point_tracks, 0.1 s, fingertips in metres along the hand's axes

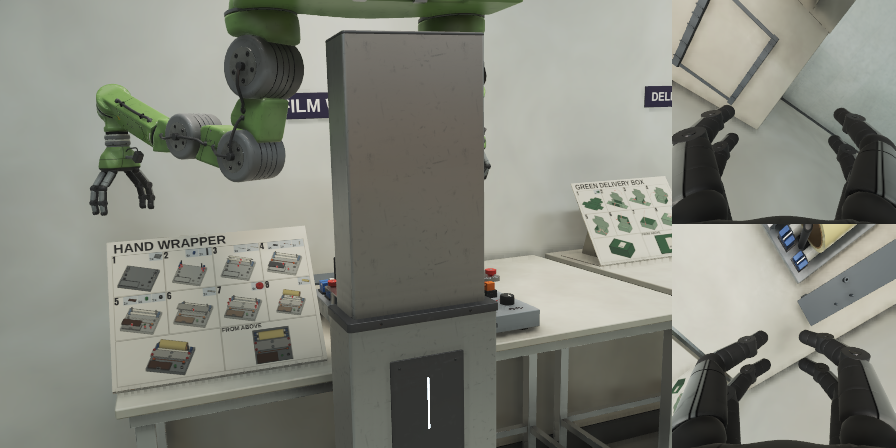R 406 -130 1683, 4 99 15, -96 0 29, 34, tips 19 -25 147, 18 25 147, -18 25 146, -18 -25 146. L -530 -44 1393, 4 99 15, -61 14 -78, 111, tips 18 64 147, 18 -64 147, -18 -64 147, -18 64 147. Base. Camera 462, -4 -99 -15
0: (469.1, 139.9, 1.665)
1: (478.6, 179.8, 1.675)
2: (460.3, 180.2, 1.691)
3 thumb: (0.019, -0.025, 0.147)
4 index: (0.018, 0.025, 0.147)
5 middle: (-0.018, 0.025, 0.146)
6 ring: (-0.018, -0.025, 0.146)
10: (118.3, 157.3, 1.375)
11: (98.3, 208.8, 1.341)
12: (146.0, 202.6, 1.444)
13 thumb: (0.018, 0.064, 0.147)
14 index: (0.018, -0.064, 0.147)
15 middle: (-0.018, -0.064, 0.147)
16 ring: (-0.018, 0.064, 0.147)
base: (0.000, 0.000, 0.000)

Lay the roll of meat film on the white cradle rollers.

done
